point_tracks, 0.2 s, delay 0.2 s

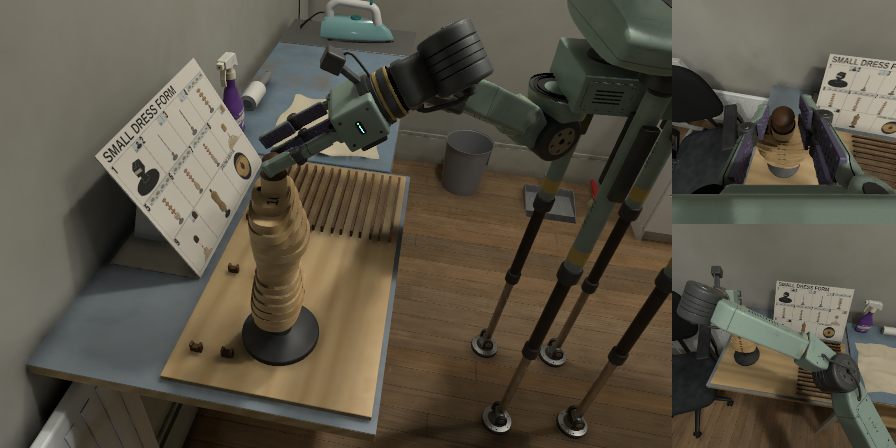R -75 -91 664, -86 40 33, -1 -65 76, 38. Base. Camera 756, 4 -76 -65
0: (357.8, 109.5, 0.625)
1: (275.4, 165.4, 0.642)
2: (278.7, 141.0, 0.686)
base: (0.000, 0.000, 0.000)

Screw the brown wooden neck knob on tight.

0: (339.5, 85.4, 0.673)
1: (288.5, 161.5, 0.651)
2: (264.8, 141.3, 0.685)
